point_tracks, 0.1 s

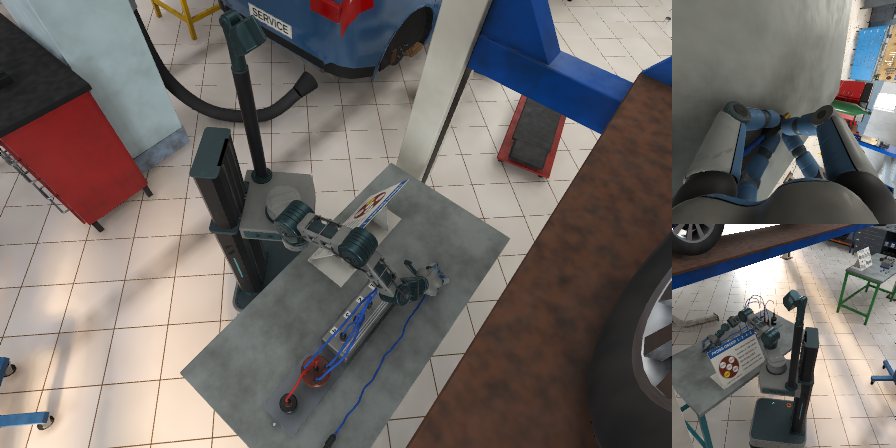R 409 209 1468, 62 -6 78, 79 2 -62, 11, tips 0 -21 155, 8 0 149, 0 9 150, -20 0 155. Base. Camera 1363, 4 -51 -86
0: (425.1, 280.9, 1.374)
1: (434.3, 275.1, 1.478)
2: (441.8, 275.9, 1.459)
3: (0.000, -0.021, 0.155)
4: (0.008, 0.000, 0.149)
5: (0.000, 0.009, 0.150)
6: (-0.020, 0.000, 0.155)
base: (0.000, 0.000, 0.000)

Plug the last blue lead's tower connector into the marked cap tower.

0: (425.3, 280.7, 1.372)
1: (434.2, 274.9, 1.477)
2: (442.2, 275.8, 1.456)
3: (0.000, -0.023, 0.155)
4: (0.010, 0.000, 0.149)
5: (0.000, 0.011, 0.150)
6: (-0.022, 0.000, 0.155)
